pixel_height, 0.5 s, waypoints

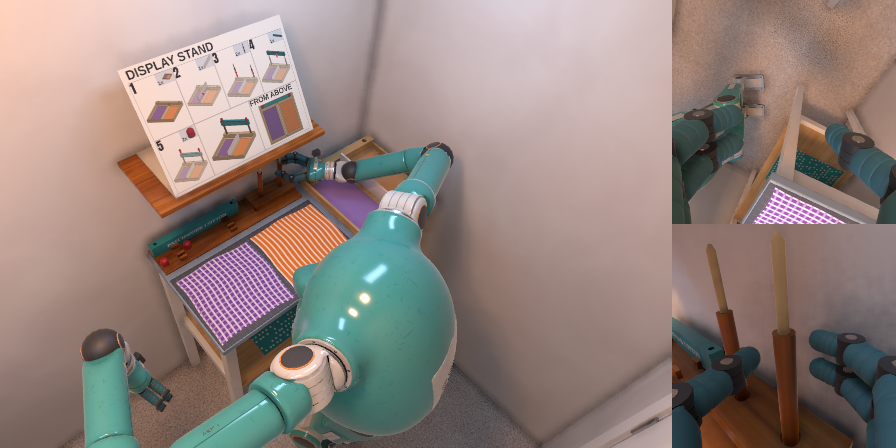R -84 1154 1170, -100 6 8, 8 1 100, 35, tips 0 -26 146, 12 26 146, -12 26 146. L -324 1123 398, 15 99 -1, -89 14 43, 60, tips 0 39 146, 12 -38 146, -12 -38 146. Base. Camera 1270, 7 77 63, 100 -8 0

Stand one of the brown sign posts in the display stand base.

R280166116500500500482t500511500i500491500m500492500 L147393148500500501499t500501500i500500500m500500500 B499500500
